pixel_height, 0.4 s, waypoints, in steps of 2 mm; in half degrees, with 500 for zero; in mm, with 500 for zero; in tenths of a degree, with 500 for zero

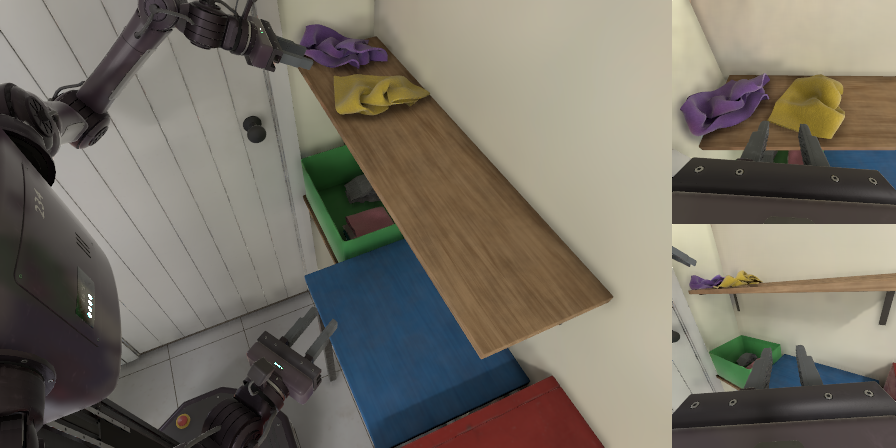R -56 667 307, 57 9 82, 82 0 -57, 30. L -93 501 830, 79 53 31, 33 6 -94, 38. Base. Camera 1800, -4 79 61, 100 5 0

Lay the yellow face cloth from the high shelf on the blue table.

R320321567 L322054640477501513500 B500500500
